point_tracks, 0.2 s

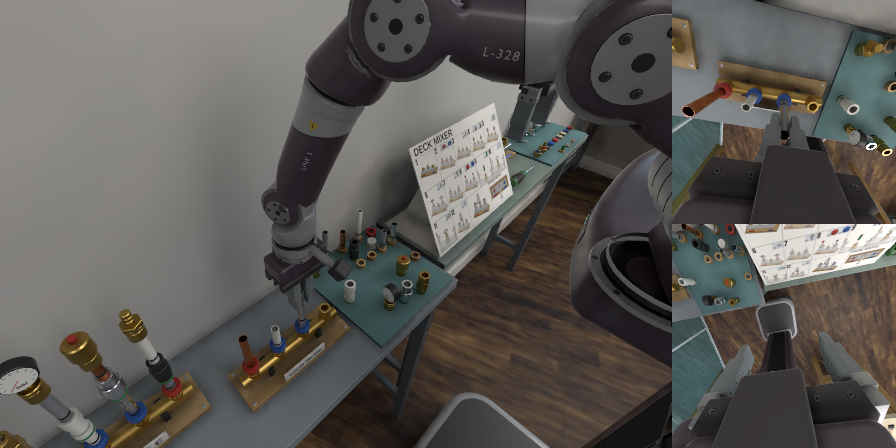R 370 -190 677, -1 76 65, 72 -45 53, 94. L -66 135 641, -1 76 65, 72 -45 53, 14. Base. Camera 677, 1 -76 -65
0: (552.9, 57.6, 0.599)
1: (513.8, 133.3, 0.647)
2: (539.6, 115.6, 0.707)
10: (294.6, 250.3, 0.563)
11: (306.1, 291.8, 0.650)
12: (291.6, 302.3, 0.632)
base: (0.000, 0.000, 0.000)

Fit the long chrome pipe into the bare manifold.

0: (553.1, 57.6, 0.599)
1: (513.9, 133.2, 0.647)
2: (539.7, 115.6, 0.707)
10: (294.9, 254.6, 0.569)
11: (303.3, 297.3, 0.653)
12: (294.8, 303.4, 0.642)
